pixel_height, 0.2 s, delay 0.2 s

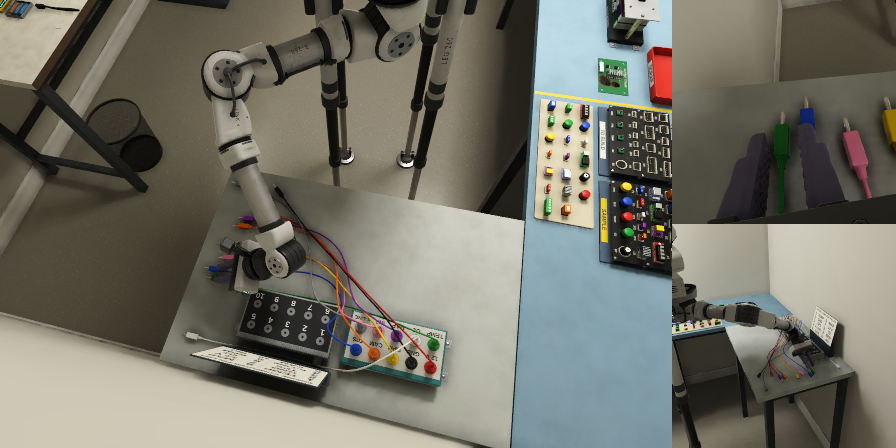R -318 911 274, -79 61 5, 7 0 100, 22. Base. Camera 952, -5 92 40, 100 5 0

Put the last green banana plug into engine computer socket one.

R223277030500501501500
